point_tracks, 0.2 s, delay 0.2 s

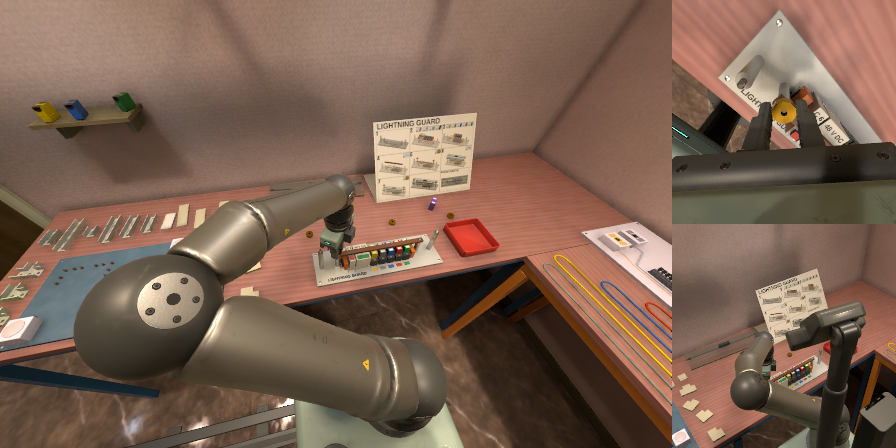R 4 78 656, 0 66 75, 43 -68 60, 25. Base. Head -12 49. Camera 632, 0 -66 -75
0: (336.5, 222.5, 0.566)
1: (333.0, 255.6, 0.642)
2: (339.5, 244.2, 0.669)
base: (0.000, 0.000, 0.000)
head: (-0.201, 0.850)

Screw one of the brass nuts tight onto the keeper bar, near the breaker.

0: (337.1, 222.5, 0.566)
1: (332.5, 257.0, 0.639)
2: (340.7, 242.9, 0.672)
head: (-0.200, 0.850)
